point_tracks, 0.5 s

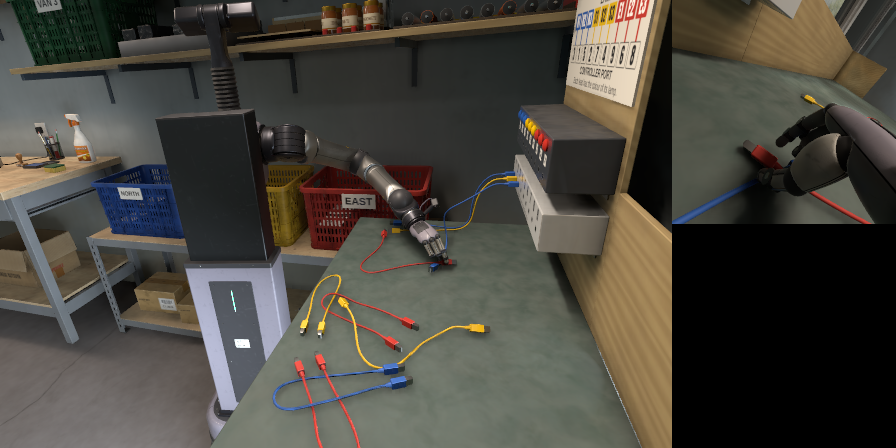R 284 91 1020, 48 87 10, 2 10 -99, 17, tips 11 19 105, 13 60 105, 6 36 62, -8 34 55. Base. Camera 521, -7 -92 -39
0: (421.2, 217.9, 1.008)
1: (440.0, 256.0, 1.038)
2: (444.2, 258.7, 1.002)
3: (0.011, 0.019, 0.105)
4: (0.013, 0.060, 0.105)
5: (0.006, 0.036, 0.062)
6: (-0.008, 0.034, 0.055)
base: (0.000, 0.000, 0.000)

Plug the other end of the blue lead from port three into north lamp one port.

0: (409.6, 199.8, 1.019)
1: (428.6, 238.2, 1.048)
2: (432.3, 240.1, 1.012)
3: (0.013, 0.019, 0.105)
6: (-0.009, 0.033, 0.055)
